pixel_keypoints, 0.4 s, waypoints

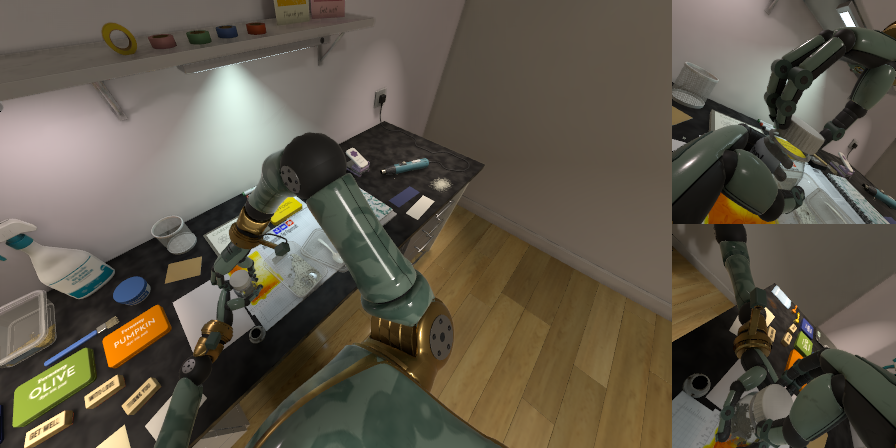R -222 127 514, -5 65 76, -82 41 -40, 36, tips 13 13 105, 18 61 105, 4 62 105. L -202 149 567, 76 -40 51, 63 62 -46, 18, tips 12 -24 102, 17 -57 103, 2 -53 103. Camera 1386, 0 -64 -76

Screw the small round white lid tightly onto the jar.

R385539502411582482394582521t505541484i499475491m501483494 L370629497422591504417581492t504470488i500518495m502515492
